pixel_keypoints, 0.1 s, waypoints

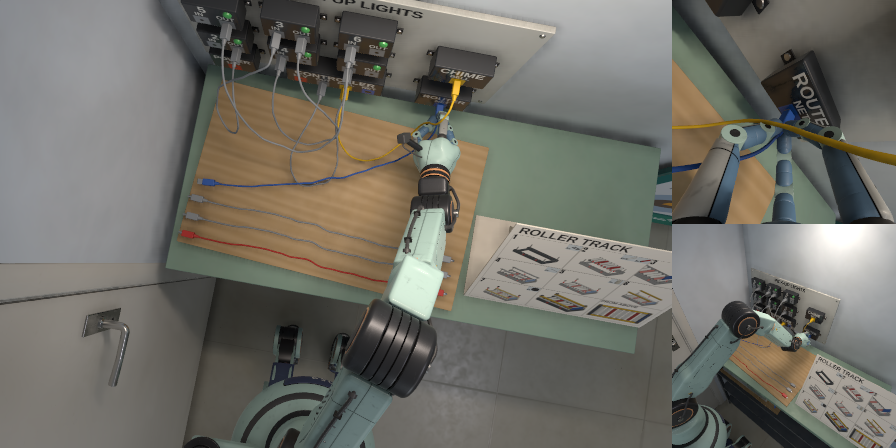R 222 -225 1062, 16 -82 54, 90 -10 -42, 3, tips 0 -10 146, 6 4 144, -10 6 147. Base. Camera 2015, 2 -8 -100

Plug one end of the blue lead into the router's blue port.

R598406499594347501607342499t500516491i484489488m521488485 B500499500
